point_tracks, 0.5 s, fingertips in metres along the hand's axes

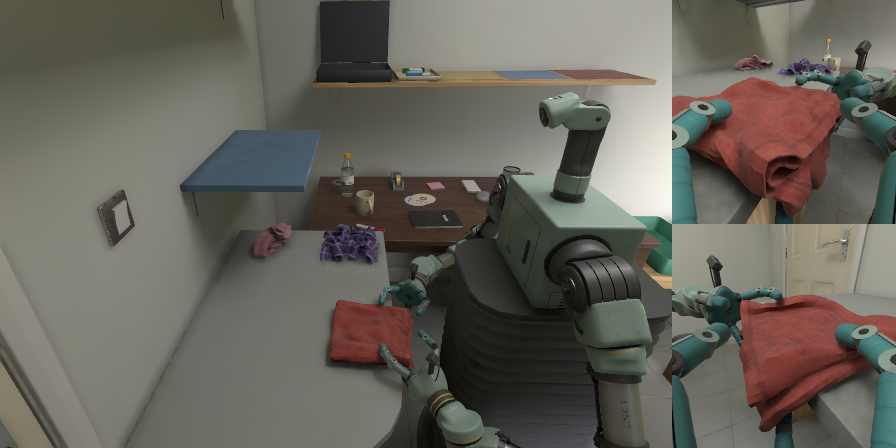R 180 258 1097, -45 43 -78, -77 26 59, 105, tips 0 -62 146, 52 30 147, -52 30 146. L 165 319 970, -39 -44 81, 79 -61 5, 109, tips 0 64 146, 53 -30 146, -54 -31 147. Base. Camera 1543, -2 -88 -48
0: (411.1, 289.8, 1.191)
1: (418.2, 311.0, 1.061)
2: (380.0, 316.4, 1.134)
3 thumb: (0.000, -0.062, 0.146)
4 index: (0.052, 0.030, 0.147)
5 middle: (-0.052, 0.030, 0.146)
10: (429.0, 387.4, 0.873)
11: (420.8, 333.9, 0.974)
12: (380.7, 366.3, 0.967)
13 thumb: (0.000, 0.064, 0.146)
14 index: (0.053, -0.030, 0.146)
15 middle: (-0.054, -0.031, 0.147)
base: (0.000, 0.000, 0.000)

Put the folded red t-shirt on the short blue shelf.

0: (409.6, 289.2, 1.193)
1: (416.4, 310.8, 1.067)
2: (382.5, 316.6, 1.127)
3 thumb: (0.000, -0.055, 0.146)
4 index: (0.045, 0.026, 0.147)
5 middle: (-0.043, 0.025, 0.146)
10: (429.0, 389.2, 0.870)
11: (421.4, 337.7, 0.971)
12: (385.5, 363.7, 0.970)
13 thumb: (0.000, 0.057, 0.146)
14 index: (0.043, -0.025, 0.146)
15 middle: (-0.046, -0.026, 0.147)
